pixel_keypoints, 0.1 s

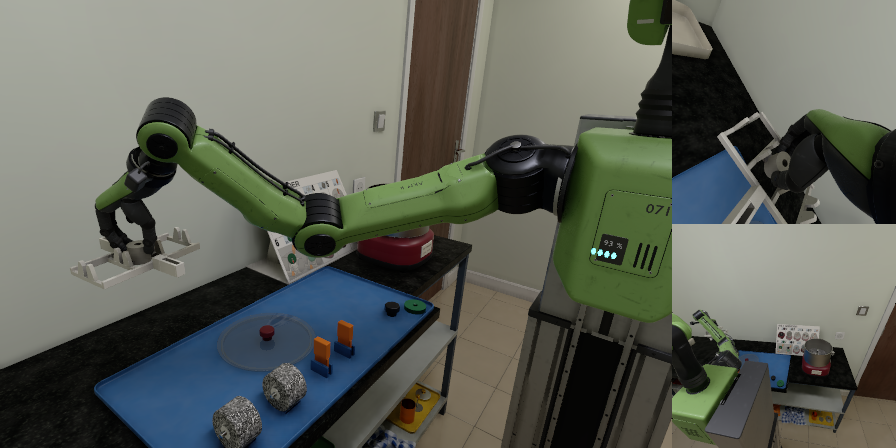R -326 34 661, 3 84 54, -97 -11 22, 26, tips 15 26 124, 23 66 125, 7 68 125, -10 43 55. Base. Camera 569, 3 -95 -33

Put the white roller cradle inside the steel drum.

R277431500309531503293529498t501519495i499491498m500490497r500499500 B493500500
